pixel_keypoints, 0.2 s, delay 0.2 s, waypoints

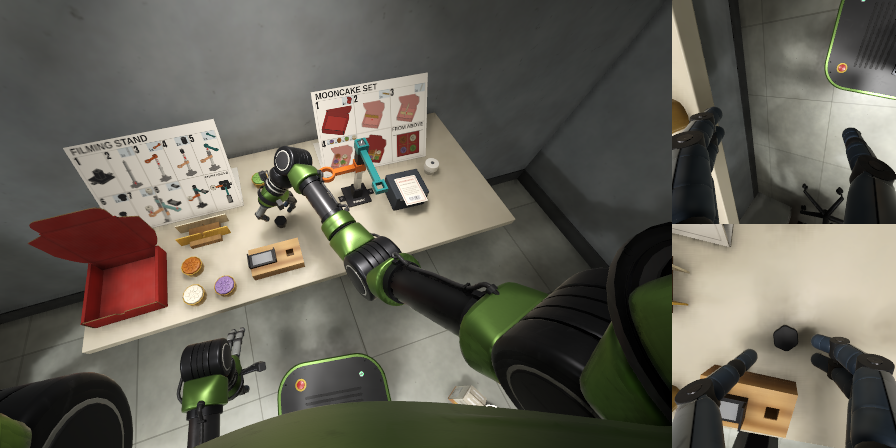R -187 -38 910, -9 38 92, 82 -50 29, 59, tips 0 -38 145, 12 37 146, -12 37 147. L -253 365 762, -8 14 99, 19 97 -13, 126, tips 0 75 145, 12 -74 147, -12 -74 147. Camera 1672, 0 -51 -86

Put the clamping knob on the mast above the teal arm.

R438461527430496523453477525t500500500i500500501m500500500 L392728500409744501401660500i500500500m500500500
